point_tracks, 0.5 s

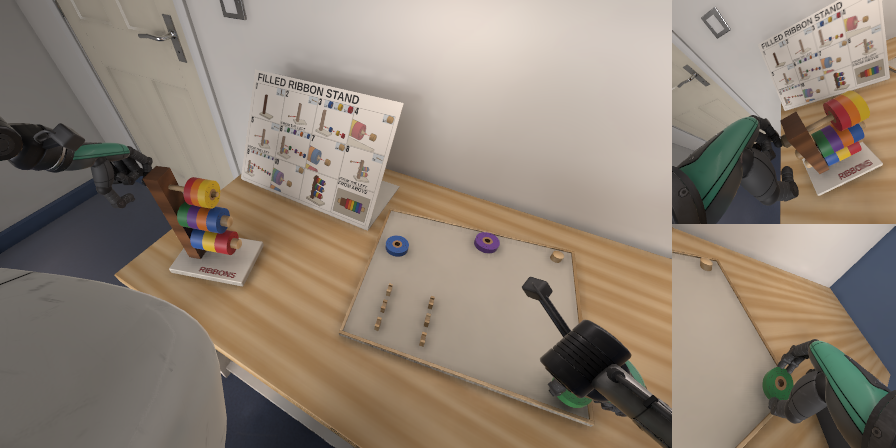R 372 253 509, 4 69 73, 99 -13 7, 44, tips 15 17 124, 24 76 125, 7 77 125, -10 40 61, -21 40 55. L -368 -56 618, 21 70 68, -24 72 -66, 19, tips 17 -24 106, 17 -71 107, 6 -44 74, -10 -40 66, -22 -39 59. Base. Camera 601, -4 -69 -72
0: (620.3, 355.0, 0.422)
1: (554.8, 388.9, 0.506)
2: (593.5, 382.0, 0.511)
3: (0.015, 0.017, 0.124)
4: (0.024, 0.076, 0.125)
5: (0.007, 0.077, 0.125)
6: (-0.010, 0.040, 0.061)
7: (-0.021, 0.040, 0.055)
10: (94.4, 137.5, 0.536)
11: (133.4, 200.1, 0.605)
12: (146.2, 186.6, 0.630)
13: (0.017, -0.024, 0.106)
14: (0.017, -0.071, 0.107)
15: (0.006, -0.044, 0.074)
16: (-0.010, -0.040, 0.066)
17: (-0.022, -0.039, 0.059)
base: (0.000, 0.000, 0.000)

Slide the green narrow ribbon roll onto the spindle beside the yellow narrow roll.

0: (575.9, 297.8, 0.435)
1: (514.1, 334.7, 0.522)
2: (541.3, 330.5, 0.531)
3: (0.016, 0.034, 0.121)
4: (0.023, 0.066, 0.123)
5: (0.006, 0.068, 0.123)
6: (-0.010, 0.041, 0.057)
7: (-0.021, 0.041, 0.052)
10: (94.2, 137.5, 0.536)
11: (133.4, 200.0, 0.605)
12: (146.1, 186.7, 0.630)
14: (0.017, -0.070, 0.108)
17: (-0.021, -0.038, 0.059)
